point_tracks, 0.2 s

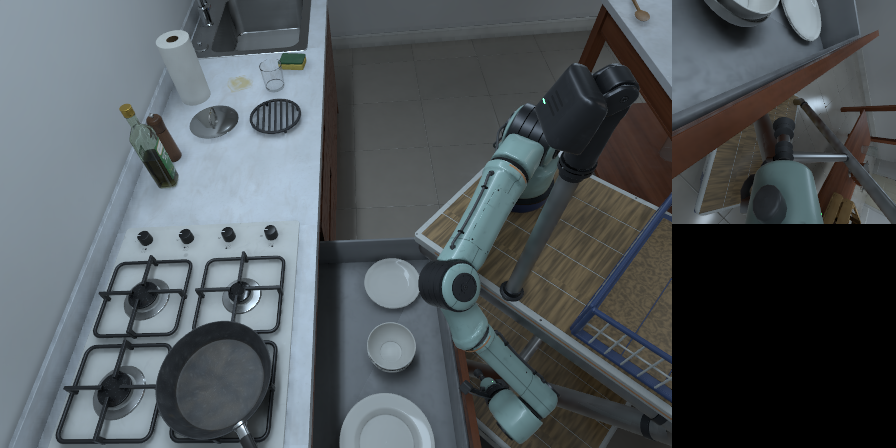R 389 409 1184, -14 -21 97, 11 -97 -20, 40. Camera 1392, -9 -59 -80
0: (498.8, 398.2, 1.068)
1: (474.7, 381.5, 1.190)
2: (478.6, 361.7, 1.178)

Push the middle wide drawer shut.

0: (498.0, 398.9, 1.073)
1: (474.1, 382.3, 1.195)
2: (478.0, 362.6, 1.183)
